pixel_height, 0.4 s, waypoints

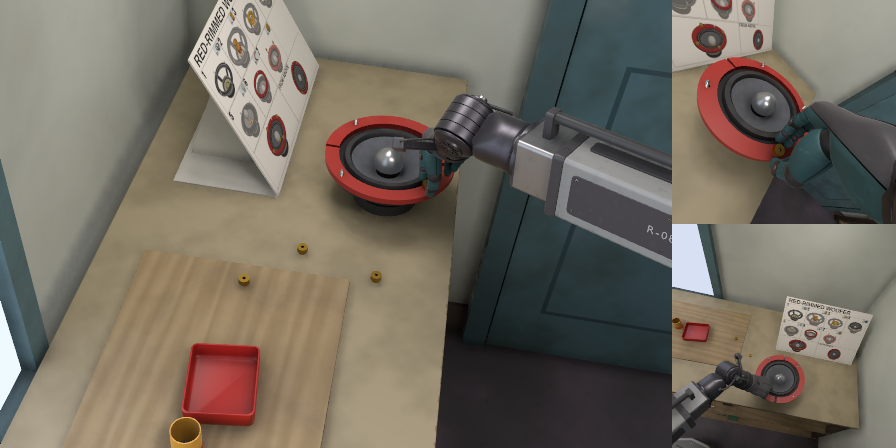R 216 943 1083, 0 100 -1, 2 1 100, 23, tips 15 28 121, 24 67 123, 6 67 123, -8 31 79, -18 32 70. Base. Camera 1059, 5 70 72, 100 -7 0

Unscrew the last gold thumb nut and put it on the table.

R427180117502604499499t500500500i500500500m500501500r500500499l500500500 B500500500
